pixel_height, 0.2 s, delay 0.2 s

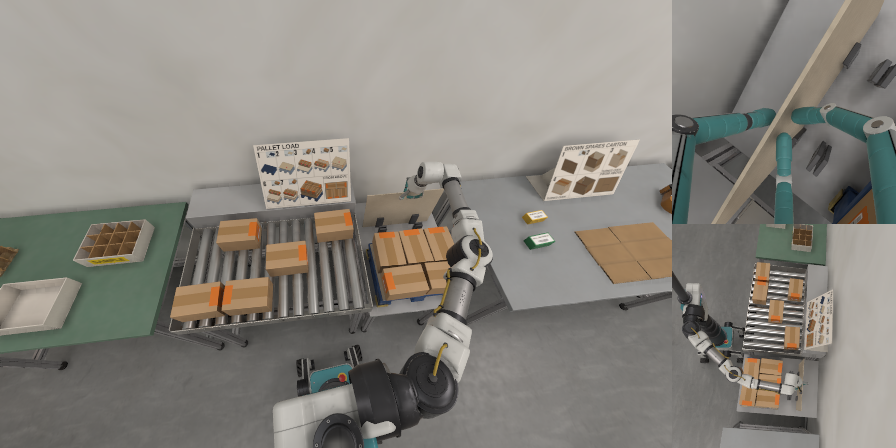R 342 949 781, -4 93 37, 10 38 -92, 17, tips 0 -15 199, 13 7 200, -13 8 200. Base. Head -12 57. Camera 1065, 0 84 54, 100 1 0

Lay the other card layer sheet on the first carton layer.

R405194116500500500483t500506500i492496500m507496500 B500500500
